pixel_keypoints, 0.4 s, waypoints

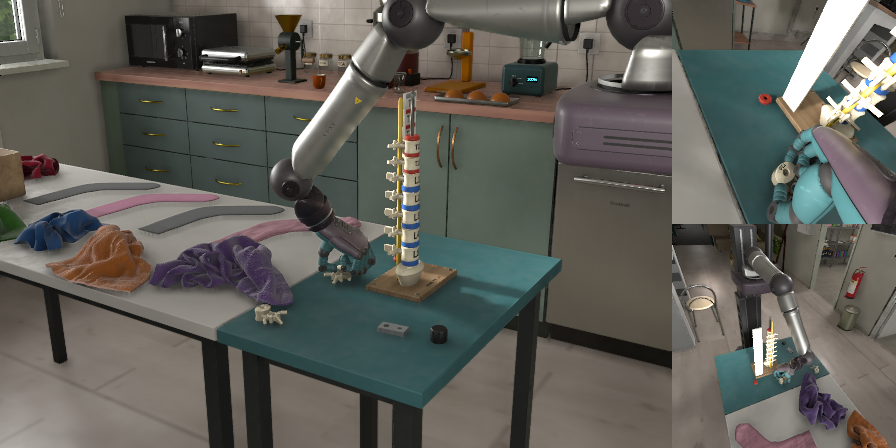R 17 98 1465, -9 85 52, 100 8 4, 16, tips 17 24 106, 17 66 108, 6 44 74, -10 40 66, -21 39 59. Base. Camera 561, -1 -95 -32

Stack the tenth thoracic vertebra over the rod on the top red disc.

R513497500502574500513575500t500507498i501494497m500500497r500500497l501500497 B499500500
